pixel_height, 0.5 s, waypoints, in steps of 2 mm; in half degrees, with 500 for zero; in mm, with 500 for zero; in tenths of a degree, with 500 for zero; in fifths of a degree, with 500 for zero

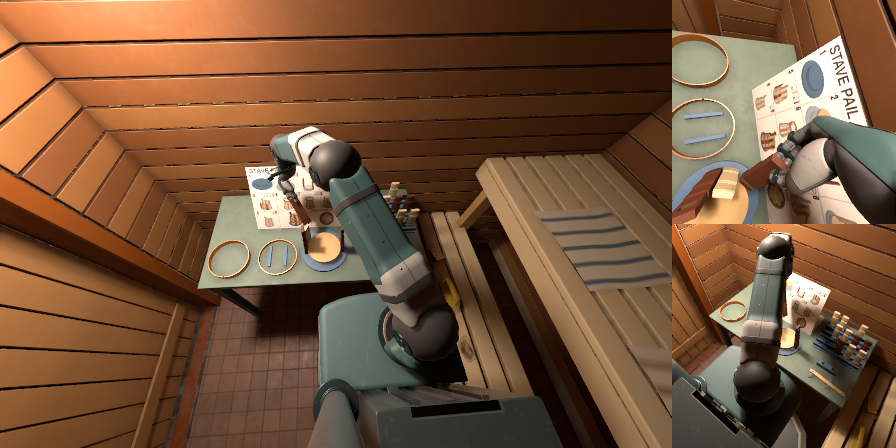R -167 710 564, 37 83 -41, -55 55 63, 7, tips 15 35 124, 24 58 125, 6 57 125. Base. Head -4 58. Camera 1744, 0 85 53, 100 0 0

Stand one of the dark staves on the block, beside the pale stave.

R296210473501499501493t499510497i499496499m499493497 B500500500
